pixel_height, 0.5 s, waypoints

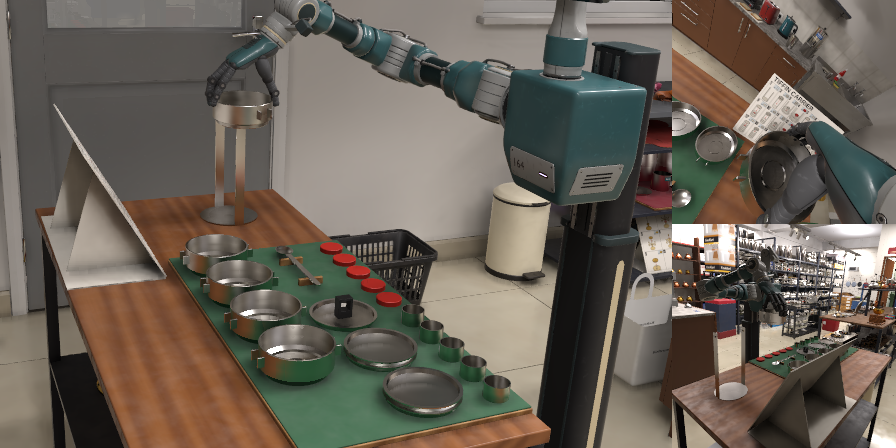R -167 413 1832, -4 100 0, -93 -4 -38, 96, tips 16 -20 119, 21 114 120, 4 114 122, -13 111 120, -28 104 102. Base. Camera 737, 2 34 94, 100 -5 0

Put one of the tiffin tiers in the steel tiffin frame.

R231084334501524500500t496520504i498481506m501489502r501493502l500500500 B500500500
